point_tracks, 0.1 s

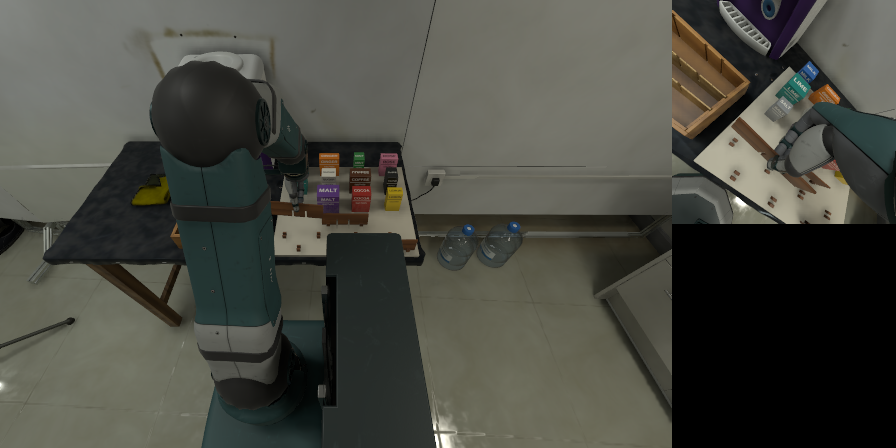R -112 -59 826, 1 83 56, 2 -56 83, 0, tips 15 29 126, 20 41 115, 5 42 113. Base. Head -90 52. Camera 1533, 0 -61 -79
0: (292.4, 163.1, 0.759)
1: (295.7, 204.3, 0.818)
2: (296.6, 200.8, 0.834)
3: (0.015, 0.029, 0.126)
4: (0.020, 0.041, 0.115)
5: (0.005, 0.042, 0.113)
base: (0.000, 0.000, 0.000)
head: (-1.570, 0.909)

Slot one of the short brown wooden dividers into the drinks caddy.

0: (291.1, 162.7, 0.761)
1: (293.4, 204.0, 0.818)
2: (294.5, 200.6, 0.835)
3: (0.016, 0.041, 0.123)
4: (0.020, 0.037, 0.112)
5: (0.005, 0.040, 0.111)
head: (-1.567, 0.909)
